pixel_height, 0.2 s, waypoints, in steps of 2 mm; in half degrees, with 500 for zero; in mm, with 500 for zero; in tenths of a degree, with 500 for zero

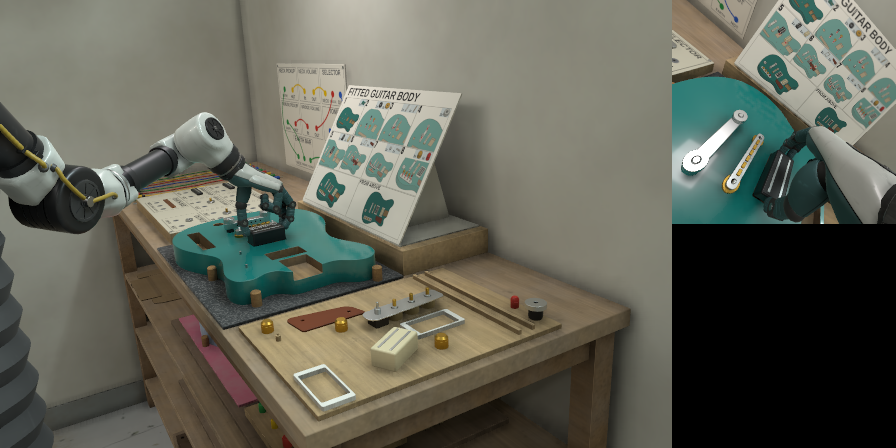R -166 352 1151, 2 100 -1, 88 -1 47, 64, tips 15 7 125, 23 86 126, 7 86 126, -10 42 56, -22 41 51. Base. Camera 1272, -2 30 95, 100 7 0

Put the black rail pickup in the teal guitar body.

R265226459500500500485t501517499i500492499m500490499r500500500l501499501 B500500500
